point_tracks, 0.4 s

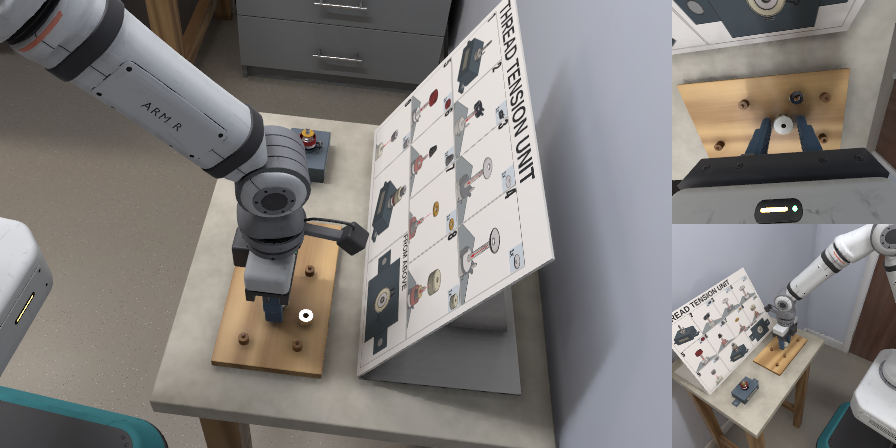R -72 89 814, -4 63 78, -11 77 -63, 37. Camera 718, 5 -63 -78
0: (273.4, 236.2, 0.721)
1: (280.1, 277.0, 0.832)
2: (272.3, 316.1, 0.797)

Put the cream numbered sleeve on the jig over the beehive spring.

0: (273.7, 236.5, 0.721)
1: (277.9, 289.5, 0.821)
2: (275.1, 303.2, 0.808)
